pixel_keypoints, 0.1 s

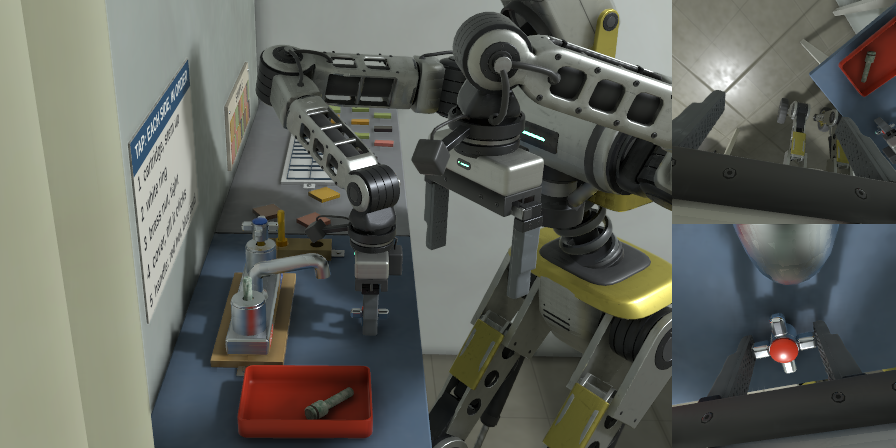R 51 138 1335, 0 90 44, 3 -44 90, 57. L 138 35 875, 0 90 43, -56 -36 75, 110. Base. Camera 728, 0 -90 -43

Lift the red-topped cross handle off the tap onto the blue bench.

R534535502533658505532623498 B500500500
